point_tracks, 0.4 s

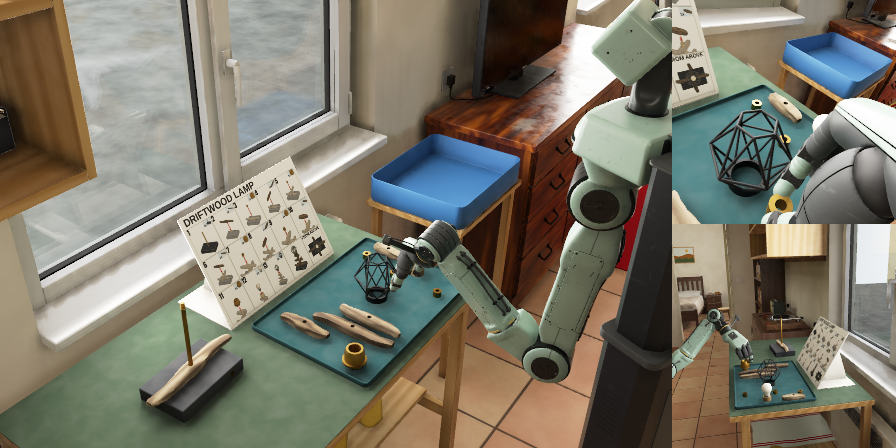R 145 137 1806, -34 75 56, 21 -52 83, 5, tips 20 40 149, 21 74 150, 8 54 76, -14 52 67. Base. Camera 1196, 0 -85 -53
0: (415.2, 243.2, 1.739)
1: (394.4, 283.0, 1.796)
2: (395.8, 277.0, 1.817)
3: (0.020, 0.040, 0.149)
4: (0.021, 0.074, 0.150)
5: (0.008, 0.054, 0.076)
6: (-0.014, 0.052, 0.067)
base: (0.000, 0.000, 0.000)

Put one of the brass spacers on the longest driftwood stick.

0: (383.7, 243.2, 1.685)
1: (364.2, 286.9, 1.733)
2: (363.4, 281.8, 1.750)
3: (0.021, 0.055, 0.144)
4: (0.023, 0.059, 0.146)
6: (-0.014, 0.051, 0.068)
